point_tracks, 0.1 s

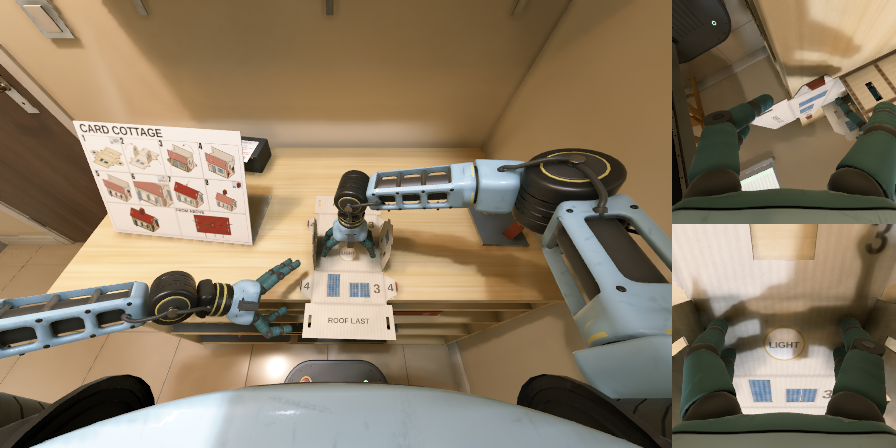R 34 67 624, 0 59 81, 100 2 -1, 112, tips 19 -66 131, 19 67 131, -19 67 131, -19 -66 131. L -111 183 513, 73 28 63, 20 -96 20, 94, tips 19 92 115, 19 -19 131, -19 -49 131, -19 92 115. Base. Head 0 54. Camera 557, 0 -59 -81
0: (349.5, 221.7, 0.526)
1: (323.6, 246.8, 0.624)
2: (370.9, 247.6, 0.623)
3: (0.019, -0.066, 0.131)
4: (0.019, 0.067, 0.131)
5: (-0.019, 0.067, 0.131)
6: (-0.019, -0.066, 0.131)
10: (233.6, 299.4, 0.437)
11: (292.5, 277.6, 0.524)
12: (280.5, 329.1, 0.501)
13: (0.019, 0.092, 0.115)
14: (0.019, -0.019, 0.131)
15: (-0.019, -0.049, 0.131)
16: (-0.019, 0.092, 0.115)
base: (0.000, 0.000, 0.000)
head: (-0.001, 0.941)

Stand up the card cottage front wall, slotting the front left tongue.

0: (349.6, 223.5, 0.533)
1: (324.0, 248.1, 0.631)
2: (370.8, 249.1, 0.629)
4: (0.019, 0.065, 0.132)
5: (-0.019, 0.065, 0.132)
6: (-0.019, -0.066, 0.132)
10: (233.7, 298.9, 0.438)
11: (292.6, 277.2, 0.524)
12: (280.6, 328.6, 0.502)
14: (0.019, -0.018, 0.131)
16: (-0.019, 0.091, 0.116)
